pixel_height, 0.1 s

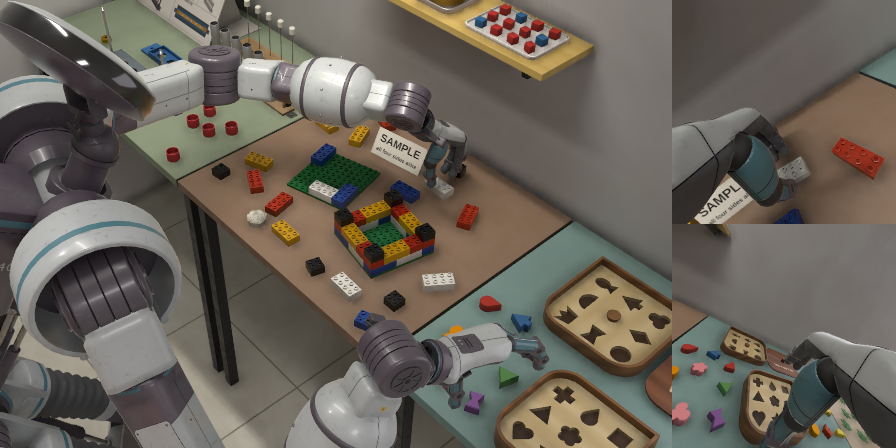R 244 1093 816, 35 93 14, 87 -37 33, 119, tips 21 -14 152, 30 130 154, 6 130 155. L 233 1231 1491, -4 100 -3, -74 -5 -67, 41, tips 22 -28 153, 30 -88 155, 6 -89 154. Base. Camera 1281, 0 68 73, 100 1 0

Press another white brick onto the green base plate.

R492376187t500500500i500500500m500500500 L440177039500500500499t500500500i500500500m500500501
